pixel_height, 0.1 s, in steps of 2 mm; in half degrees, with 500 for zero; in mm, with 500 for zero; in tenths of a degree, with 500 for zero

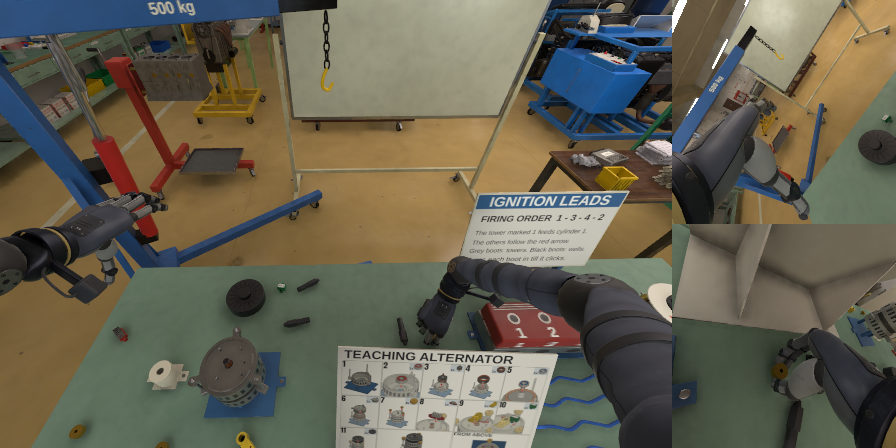R 283 782 307, 0 100 0, -59 0 -81, 21, tips 15 26 125, 24 62 126, 6 62 126, -10 40 66, -21 39 60. L -384 400 336, -15 91 38, -34 32 -89, 96, tips 15 33 109, 21 -127 110, 4 -127 111, -13 -128 107, -30 -123 86. Base. Camera 1603, 0 72 70, 100 0 0

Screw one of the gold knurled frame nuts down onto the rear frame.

R432334410500500500485t500509498i499493498m500499500r500500499l500500499 L139242602t500500500i500500500m500500500r500499501l500500499 B500500500
